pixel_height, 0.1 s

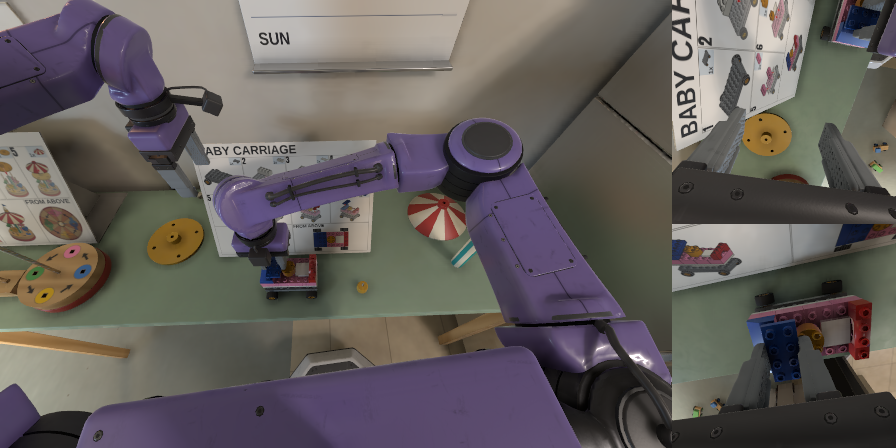R -138 495 229, 0 100 0, 100 0 3, 31. L -273 336 338, 0 100 0, 2 0 -100, 76. Base. Camera 617, 0 83 55, 100 0 0

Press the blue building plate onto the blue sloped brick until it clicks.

R273261121500500500488 L193173281 B500500500
